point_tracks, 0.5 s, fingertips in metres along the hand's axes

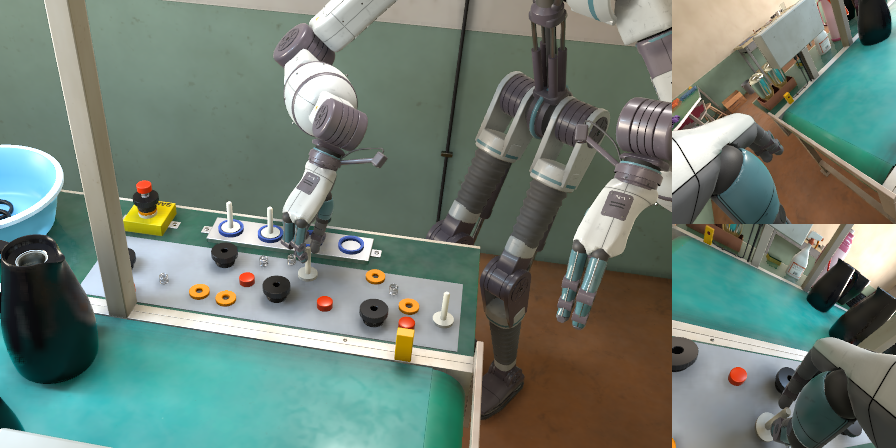R -54 50 1485, -2 80 59, -64 45 -63, 4, tips 21 41 153, 23 77 155, 9 54 93. L 374 93 1138, -2 80 60, 51 -50 70, 119, tips 21 14 152, 30 -130 154, 6 -130 154. Base. Camera 992, 3 -80 -59
0: (307.4, 198.1, 1.414)
1: (311.7, 245.5, 1.493)
2: (303.7, 251.2, 1.478)
3 thumb: (0.021, 0.041, 0.153)
4 index: (0.023, 0.077, 0.155)
5 middle: (0.009, 0.054, 0.093)
10: (601.4, 220.7, 1.067)
11: (595.2, 259.9, 1.187)
12: (569.4, 311.8, 1.090)
13 thumb: (0.021, 0.014, 0.152)
14 index: (0.030, -0.130, 0.154)
15 middle: (0.006, -0.130, 0.154)
base: (0.000, 0.000, 0.000)

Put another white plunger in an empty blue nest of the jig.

0: (307.0, 191.5, 1.411)
1: (310.7, 239.9, 1.489)
2: (304.0, 244.6, 1.476)
3 thumb: (0.022, 0.047, 0.152)
4 index: (0.025, 0.066, 0.154)
5 middle: (0.009, 0.054, 0.091)
